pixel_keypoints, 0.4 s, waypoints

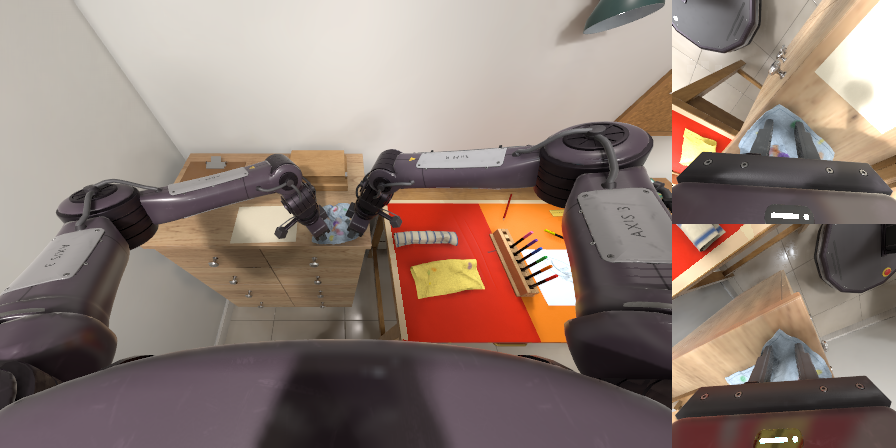R 56 20 725, -21 47 86, -37 77 -52, 30. L -52 30 718, 19 44 88, -57 -68 46, 30. Base. Head 0 56. Camera 1529, 0 -56 -83

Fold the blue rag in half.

R528480505518502501514516508 L472487504480506500486520507 B500500500 E499500
